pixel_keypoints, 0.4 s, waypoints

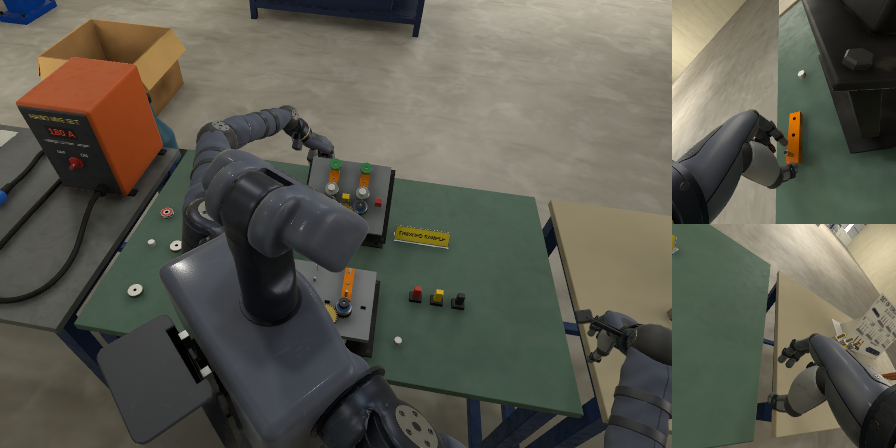R 547 257 883, -4 67 74, 52 -62 59, 48, tips 15 15 124, 24 78 126, 6 78 125, -10 40 65, -21 39 59. L -48 -184 1387, -4 67 74, -98 11 -15, 17, tips 15 -24 124, 15 -69 126, 6 -43 74, -10 -40 66, -21 -39 59. Base. Camera 938, 4 -67 -74

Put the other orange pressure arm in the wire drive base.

R787637500753701498758659502t500499500i499500499m500500500r500500500l500500500 L485372500481417501488415499t500491500i501510500m500500500r500500500l500500500 B500500500
